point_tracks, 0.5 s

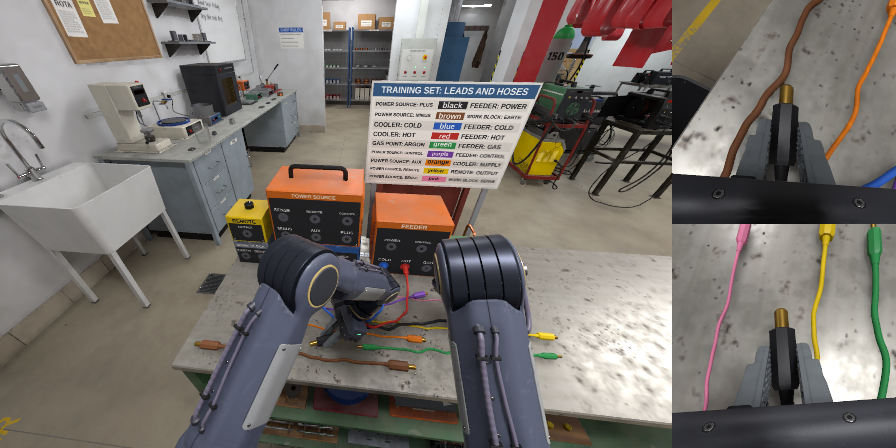R 426 272 724, 64 57 52, 12 59 -80, 21. L -25 312 672, -62 72 31, -28 -57 77, 21. Base. Camera 690, 0 -81 -59
0: (465.0, 298.7, 0.662)
1: (475.8, 309.4, 0.740)
2: (484.1, 321.9, 0.708)
10: (354.0, 310.3, 0.634)
11: (324.0, 330.4, 0.688)
12: (327.8, 344.4, 0.656)
base: (0.000, 0.000, 0.000)

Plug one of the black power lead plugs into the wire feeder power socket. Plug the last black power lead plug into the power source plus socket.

0: (484.3, 323.5, 0.556)
1: (497.3, 336.9, 0.626)
2: (502.6, 344.8, 0.610)
10: (354.7, 302.6, 0.602)
11: (324.3, 327.8, 0.648)
12: (326.2, 334.9, 0.632)
